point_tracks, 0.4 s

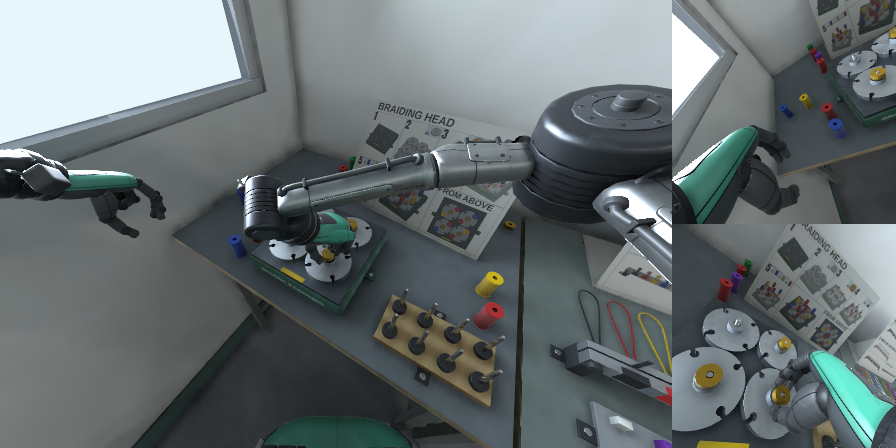R -18 62 472, 1 71 70, 74 -48 47, 24, tips 15 26 125, 24 64 126, 6 66 126, -10 43 56, -22 42 51. L -380 -4 445, 1 71 70, -28 68 -68, 38, tips 15 -20 124, 24 -73 125, 6 -73 126, -10 -40 66, -21 -39 60. Base. Head 1 36. Camera 468, 0 -71 -71
0: (323.9, 209.5, 0.388)
1: (318.4, 258.1, 0.462)
2: (334.2, 247.0, 0.482)
3: (0.015, 0.026, 0.125)
4: (0.024, 0.064, 0.126)
5: (0.006, 0.066, 0.126)
6: (-0.010, 0.043, 0.056)
7: (-0.022, 0.042, 0.051)
10: (98.4, 167.6, 0.361)
11: (130.5, 231.2, 0.426)
12: (155.8, 211.5, 0.465)
13: (0.015, -0.020, 0.124)
14: (0.024, -0.073, 0.125)
15: (0.006, -0.073, 0.126)
16: (-0.010, -0.040, 0.066)
17: (-0.021, -0.039, 0.060)
base: (0.000, 0.000, 0.000)
head: (0.017, 0.628)

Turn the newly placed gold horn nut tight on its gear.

0: (324.6, 209.9, 0.388)
1: (326.4, 263.5, 0.453)
2: (327.5, 242.6, 0.492)
3: (0.015, 0.022, 0.125)
4: (0.024, 0.071, 0.126)
5: (0.006, 0.072, 0.125)
6: (-0.010, 0.042, 0.060)
7: (-0.022, 0.041, 0.055)
10: (98.5, 167.5, 0.361)
11: (130.5, 231.2, 0.425)
12: (155.8, 211.5, 0.465)
head: (0.020, 0.629)
